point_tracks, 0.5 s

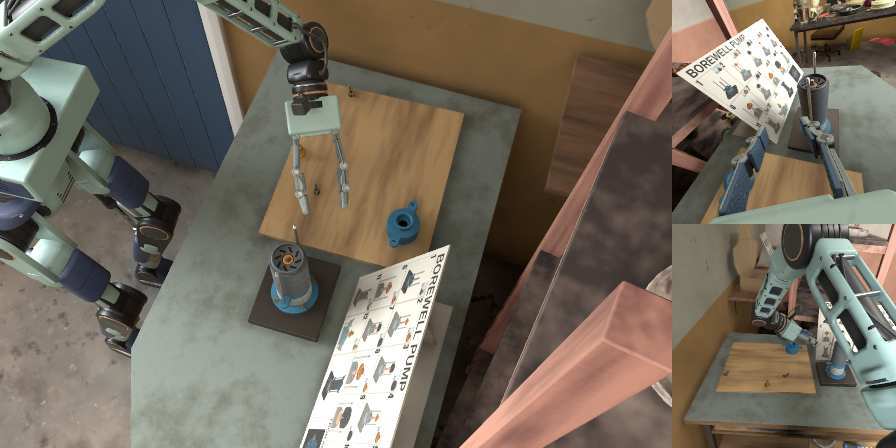R -22 -44 1214, 13 99 11, -99 13 -4, 57. Base. Camera 2054, -2 -45 -89
0: (314.5, 132.8, 1.201)
1: (344.1, 196.1, 1.216)
2: (302.1, 201.6, 1.213)
base: (0.000, 0.000, 0.000)

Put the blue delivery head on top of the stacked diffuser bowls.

0: (364.3, 131.2, 1.253)
1: (400.5, 186.7, 1.272)
2: (362.1, 198.3, 1.263)
